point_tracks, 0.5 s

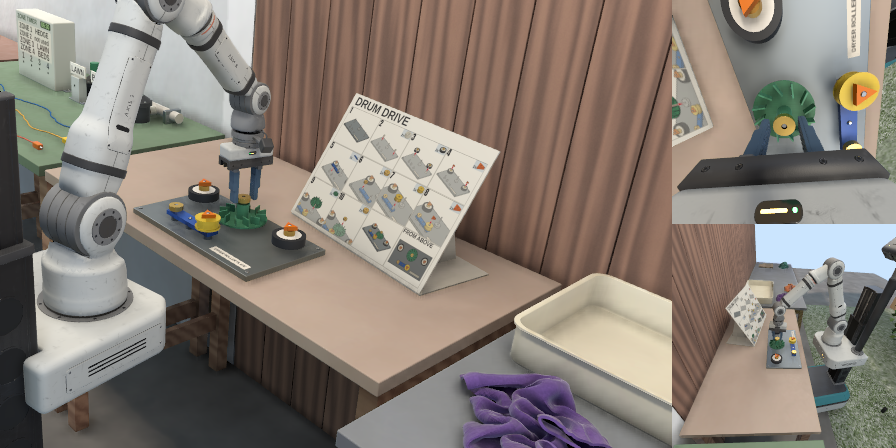R -205 -64 1710, -10 91 39, -79 16 -59, 39. Camera 706, 11 -91 -39
0: (246.1, 142.7, 1.663)
1: (254.3, 192.4, 1.728)
2: (231.4, 196.2, 1.692)

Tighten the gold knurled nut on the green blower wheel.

0: (245.8, 142.7, 1.663)
1: (241.2, 189.3, 1.736)
2: (244.5, 199.3, 1.684)
